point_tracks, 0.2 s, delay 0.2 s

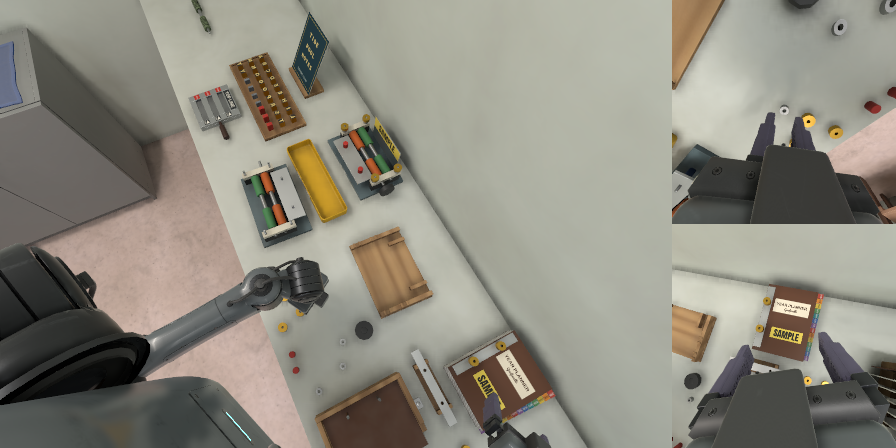R 337 372 606, 38 -10 92, 75 62 -24, 94. L -62 187 832, 0 36 93, -55 78 -30, 26. Base. Head 42 69. Camera 902, 0 -36 -93
0: (525.1, 473.5, 0.496)
1: (488.6, 398.7, 0.620)
2: (542.3, 445.3, 0.593)
10: (306.9, 287.7, 0.720)
11: (305.6, 303.5, 0.825)
12: (315.8, 288.2, 0.839)
base: (0.000, 0.000, 0.000)
head: (0.725, 1.200)

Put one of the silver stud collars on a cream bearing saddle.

10: (307.6, 289.4, 0.737)
11: (306.3, 304.6, 0.842)
12: (316.3, 289.7, 0.856)
